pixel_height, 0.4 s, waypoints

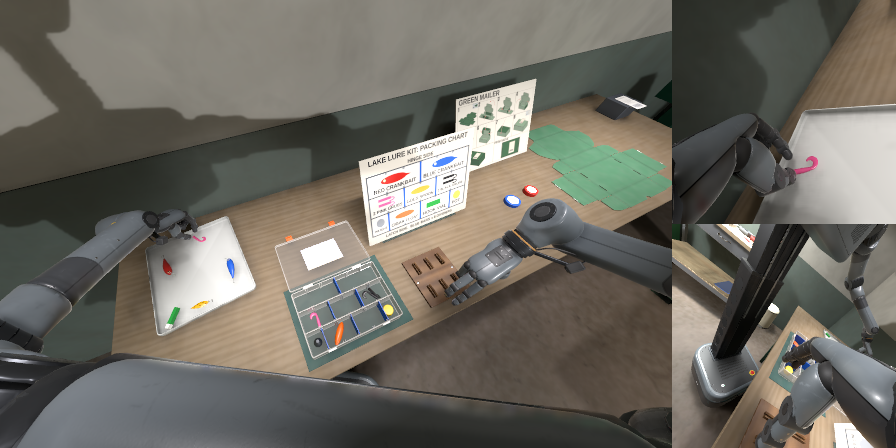R 332 574 220, -5 100 -5, -91 -7 -41, 96, tips 17 -13 122, 29 105 124, 6 107 125, -13 40 66. L -498 686 458, 5 100 7, -20 8 -98, 2, tips 17 -33 123, 25 -61 124, 6 -44 73, -13 -40 65. Base. Head 6 54. Camera 728, 0 81 58, 100 0 0

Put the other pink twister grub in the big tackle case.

R470287155t500500500i501502499m500500500r500500500 L193235020500500500503t500502500i500500501m500500503r500500502 B500500500
